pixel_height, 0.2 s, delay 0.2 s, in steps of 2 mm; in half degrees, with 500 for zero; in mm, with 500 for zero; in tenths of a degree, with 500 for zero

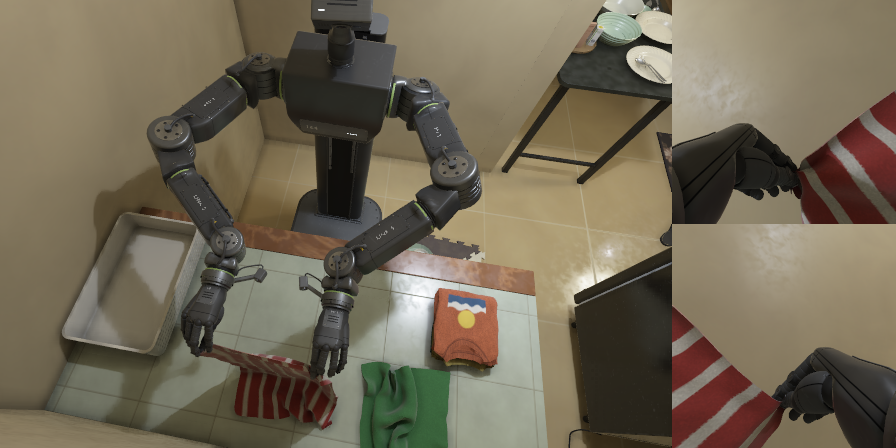R -231 739 116, -14 62 -77, -11 -78 -61, 0, tips 5 45 102, 17 36 103, 1 49 108, -11 38 102, -23 40 92. L -18 739 76, -15 62 -77, 11 78 61, 0, tips 14 -37 105, 19 -47 107, 5 -34 102, -11 -38 103, -24 -40 91. Base. Camera 1909, 2 89 46, 100 -2 0

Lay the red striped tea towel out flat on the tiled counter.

R218329566507500499500t512530481i498485491m504483491r500501500l500500500 L322350566507500498500t504460476i496528486m499504498r500500500l500500500 B500500500
